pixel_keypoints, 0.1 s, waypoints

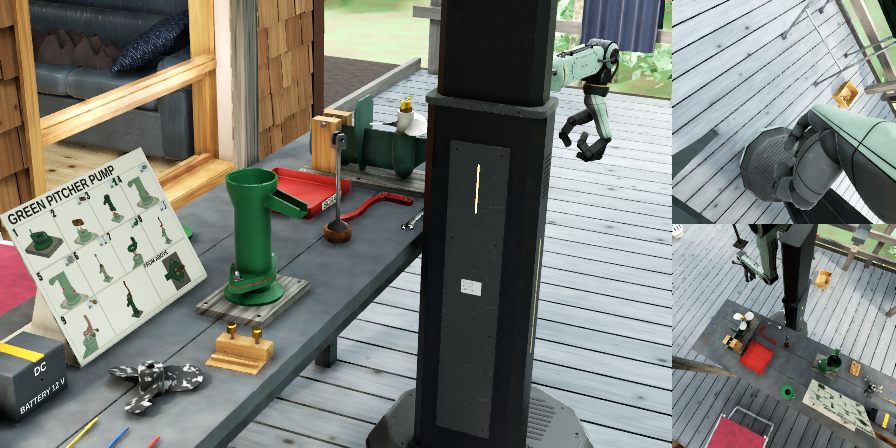R 601 -183 2799, -65 68 33, 72 69 -2, 12, tips 22 35 129, 23 78 130, 8 52 89, -14 48 80. Base. Camera 1761, 1 -92 -38

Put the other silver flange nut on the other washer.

R758342510718383504729398506t500501500i500499501m500500500r500500499 B500500500
